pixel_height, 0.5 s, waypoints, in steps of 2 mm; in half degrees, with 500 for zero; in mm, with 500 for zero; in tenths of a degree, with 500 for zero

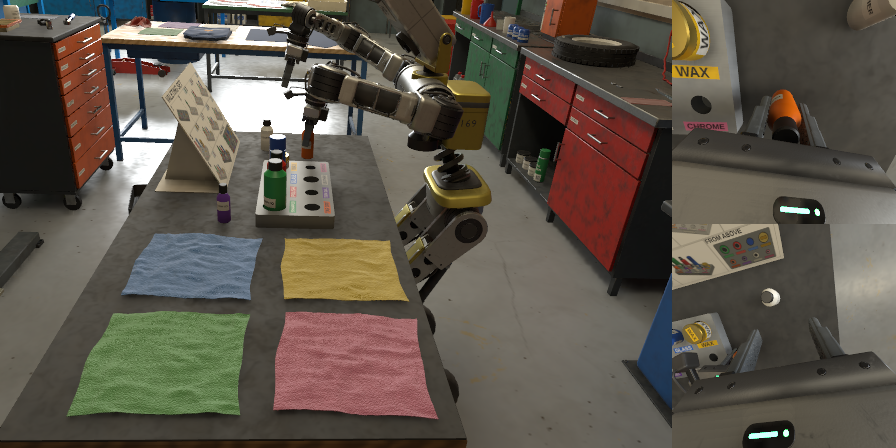R -139 430 1823, -26 97 -1, -6 0 100, 66. L -58 577 1682, -17 98 3, 12 -1 99, 36. Base. Camera 1474, 3 46 89, 100 -6 0

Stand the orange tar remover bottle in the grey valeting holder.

R285080522 L307125473500500500495 B500500500
